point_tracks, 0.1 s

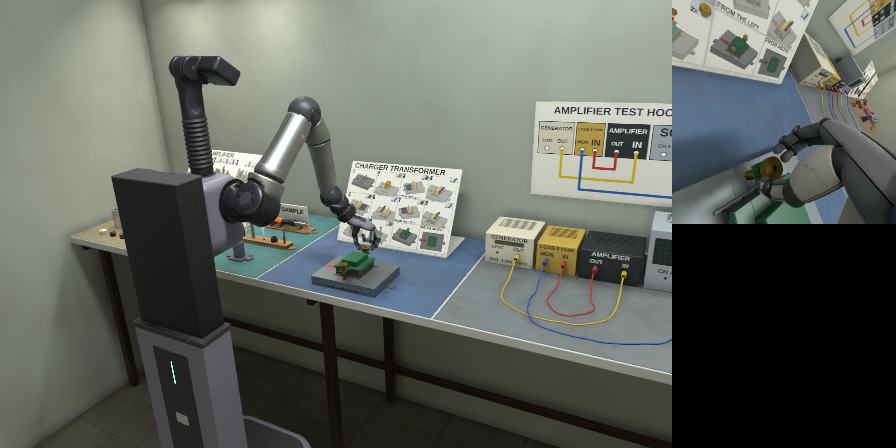R 94 71 1754, 7 94 34, 100 -4 -7, 29, tips 13 18 104, 20 59 105, 5 60 105, -8 34 54. Base. Camera 766, -6 -94 -35
0: (363.0, 209.5, 1.713)
1: (357.2, 245.7, 1.755)
2: (372.5, 245.0, 1.752)
3: (0.013, 0.018, 0.104)
4: (0.020, 0.059, 0.105)
5: (0.005, 0.060, 0.105)
6: (-0.008, 0.034, 0.054)
base: (0.000, 0.000, 0.000)

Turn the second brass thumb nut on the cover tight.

0: (362.5, 209.7, 1.714)
1: (357.5, 247.4, 1.743)
2: (370.3, 243.8, 1.765)
3: (0.013, 0.019, 0.104)
